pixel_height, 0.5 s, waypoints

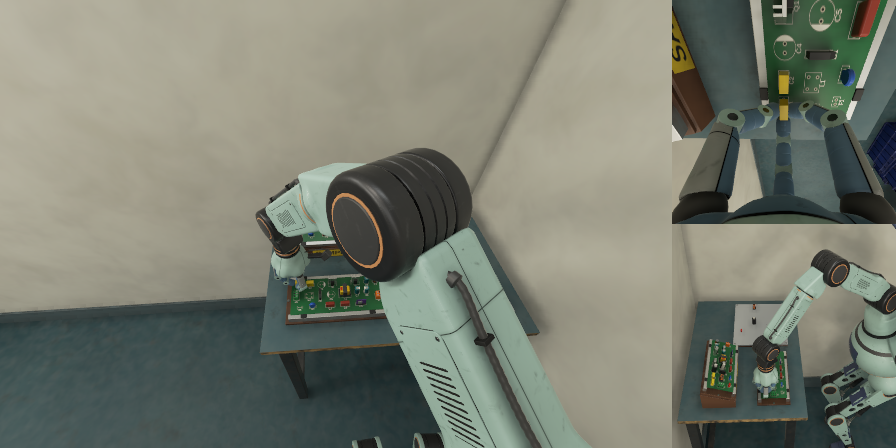R -109 646 390, 3 100 1, -44 3 -90, 7, tips 0 -12 146, 10 6 146, -9 4 146. Base. Camera 685, 0 73 69, 100 0 0

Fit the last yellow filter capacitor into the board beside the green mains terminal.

R296282033500500500493t500508496i495493496m503498498 B500500500
